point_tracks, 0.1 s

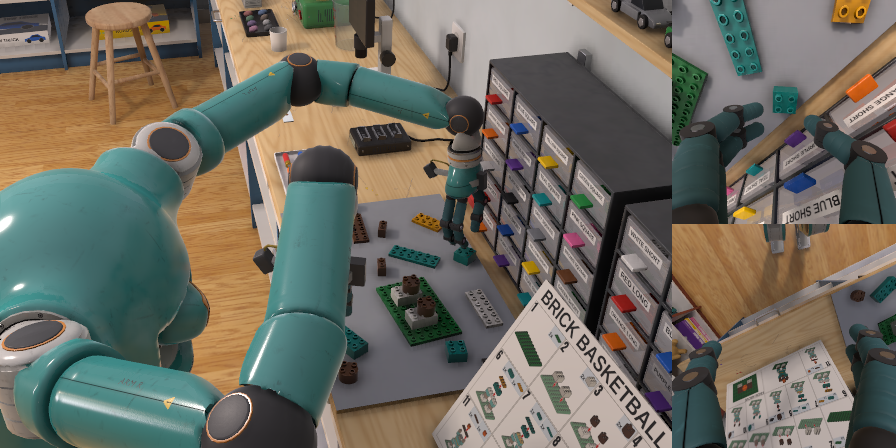R -11 146 985, 1 82 57, 18 -56 81, 126, tips 0 -75 146, 12 74 147, -12 74 147. L 246 15 1531, 11 86 49, 62 -45 64, 41, tips 0 29 145, 12 -29 146, -12 -28 147. Base. Camera 955, -1 -82 -57
0: (324.1, 264.9, 0.917)
1: (313.7, 387.2, 0.926)
2: (336.5, 304.3, 1.044)
3: (0.000, -0.075, 0.146)
4: (0.012, 0.074, 0.147)
5: (-0.012, 0.074, 0.147)
10: (464.1, 174.0, 1.472)
11: (474.2, 223.8, 1.551)
12: (457.4, 238.4, 1.512)
13: (0.000, 0.029, 0.145)
14: (0.012, -0.029, 0.146)
15: (-0.012, -0.028, 0.147)
base: (0.000, 0.000, 0.000)

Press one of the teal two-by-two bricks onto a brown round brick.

0: (324.2, 265.0, 0.917)
1: (313.7, 387.3, 0.927)
2: (336.5, 304.4, 1.044)
10: (463.4, 177.1, 1.477)
11: (473.6, 226.5, 1.555)
12: (456.8, 241.2, 1.516)
